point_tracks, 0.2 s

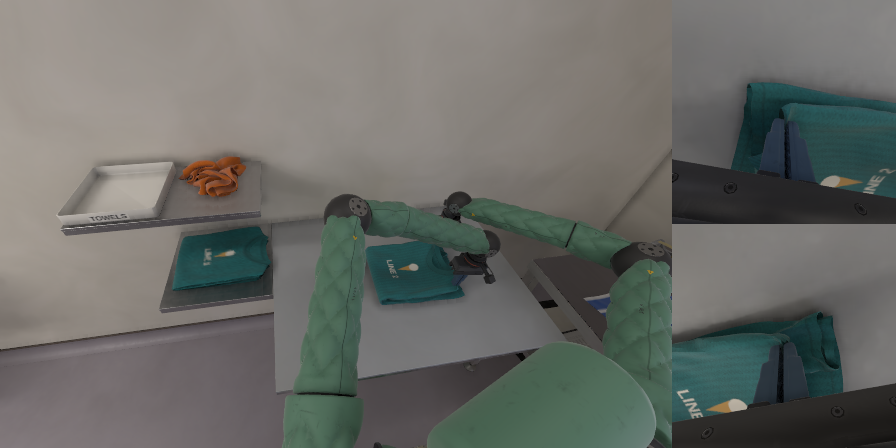R 406 61 1269, -19 65 74, 98 5 20, 2. L 436 210 1122, -17 70 69, -98 -4 -21, 2. Base. Camera 966, 2 -74 -67
0: (447.1, 218.6, 1.180)
1: (431.3, 237.7, 1.267)
2: (436.3, 237.9, 1.272)
10: (470.8, 260.2, 1.039)
11: (452.3, 280.7, 1.119)
12: (457.9, 280.7, 1.124)
base: (0.000, 0.000, 0.000)

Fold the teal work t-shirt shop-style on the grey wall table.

0: (447.1, 218.6, 1.180)
1: (431.5, 237.7, 1.267)
2: (436.1, 237.9, 1.271)
10: (471.3, 258.8, 1.035)
11: (452.9, 279.6, 1.116)
12: (458.1, 279.6, 1.120)
